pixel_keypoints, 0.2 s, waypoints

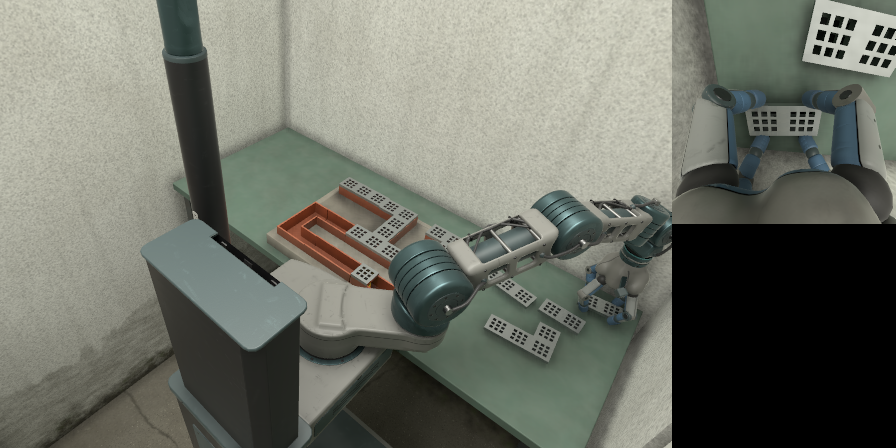R 648 196 1111, -6 75 66, -19 -66 73, 70, tips 0 -45 157, 45 0 157, 0 45 157, -44 0 157. Base. Camera 857, 6 -75 -66

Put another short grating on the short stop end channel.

R785568499772635506753601494t500520494i471500490m500471490r530500490 B500500500
